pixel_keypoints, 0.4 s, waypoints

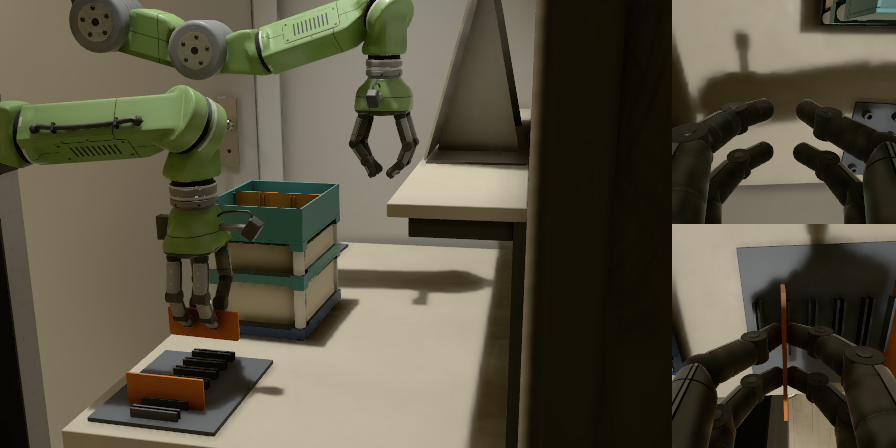R -174 121 1030, 3 97 25, -27 25 -93, 0, tips 18 -6 146, 18 7 146, -18 6 146, -18 -6 146. L 81 -94 1315, 2 97 25, -95 -6 30, 15, tips 19 16 146, 18 -15 146, -18 -16 146, -18 16 146. Base. Camera 447, -2 -97 -25

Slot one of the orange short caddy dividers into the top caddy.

R381343509392476508379481509t500526483i500463473m500465475r500535475 L547307500536414501559415499t500501500i500500500m500500500r500500500 B500500500
